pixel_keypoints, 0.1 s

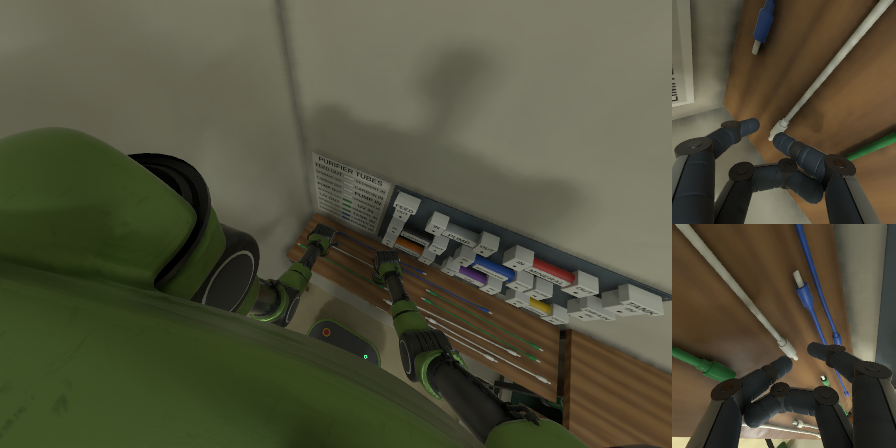R 257 247 1008, 55 31 77, 71 -66 -25, 0, tips 0 0 141, 12 33 146, -12 -21 98. L -80 87 1103, -15 -11 98, 1 99 11, 0, tips 0 -3 139, 12 -34 146, -12 21 98. Base. Camera 1795, 0 -49 -87

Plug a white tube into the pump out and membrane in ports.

R544574505553582505556578505t500501500i500500500m500499500 L485532506483528505483522505t500499499i500500500m500501500 B500500500
